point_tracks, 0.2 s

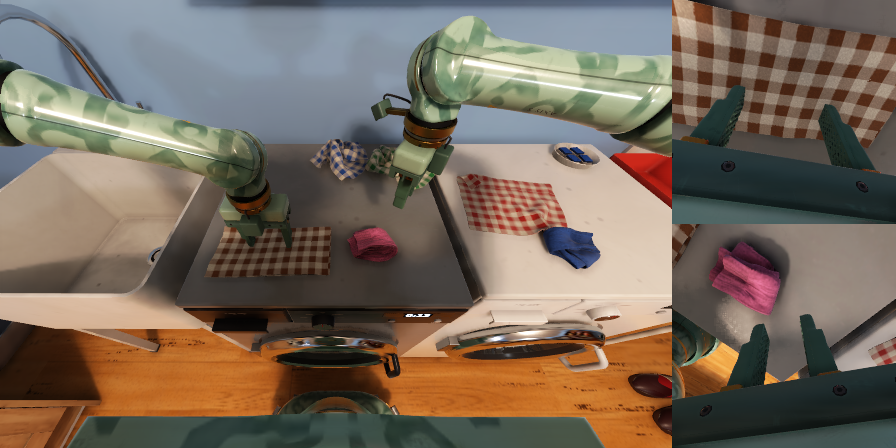R 130 -55 428, -1 62 79, 55 -65 52, 31. L -143 36 485, 1 63 78, 100 2 -3, 71. Base. Head 0 52. Camera 1297, 0 -62 -78
0: (423.1, 136.1, 0.333)
1: (397.6, 202.2, 0.414)
2: (408.1, 186.5, 0.441)
10: (252.3, 200.5, 0.391)
11: (289.7, 240.1, 0.483)
12: (247.9, 239.0, 0.486)
base: (0.000, 0.000, 0.000)
head: (0.001, 0.902)

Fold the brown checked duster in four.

0: (422.6, 136.2, 0.333)
1: (397.4, 202.2, 0.414)
2: (407.8, 186.6, 0.441)
10: (252.2, 200.4, 0.391)
11: (289.6, 240.1, 0.483)
12: (247.8, 239.0, 0.486)
head: (0.004, 0.902)
